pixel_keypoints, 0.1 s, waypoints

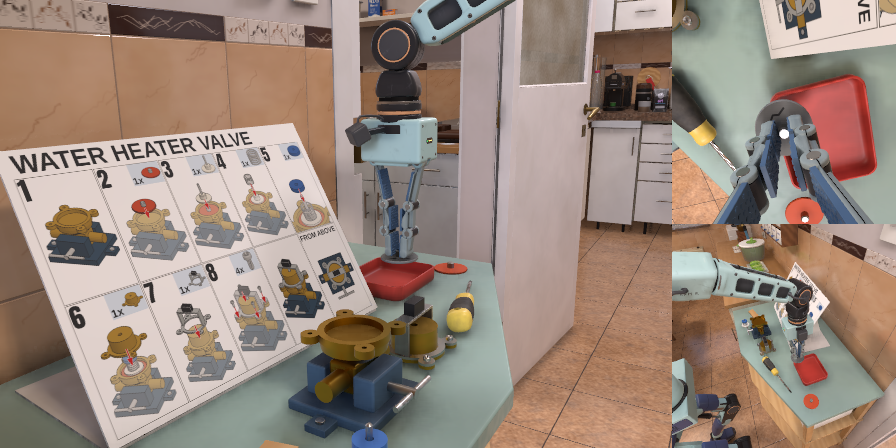R 94 27 867, 3 97 23, -83 -11 55, 11. Base. Camera 1157, -3 -97 -23

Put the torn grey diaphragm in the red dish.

R559410540567526541552523537 B500500500
